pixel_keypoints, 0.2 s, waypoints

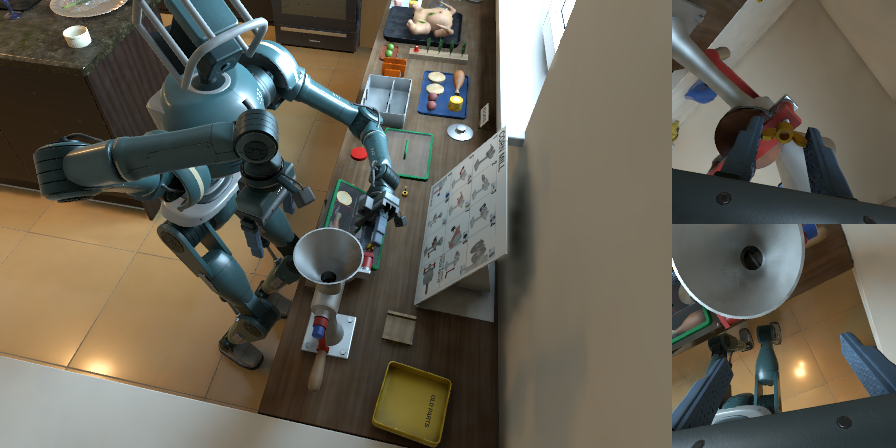R -111 8 845, 2 65 76, -43 69 -58, 101. L 76 46 1050, -21 76 -62, 54 -44 -72, 38. Base. Camera 1020, 0 -65 -76

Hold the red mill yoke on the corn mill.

R428436560452483536433530566 L545446513539506539534510515 B500500501
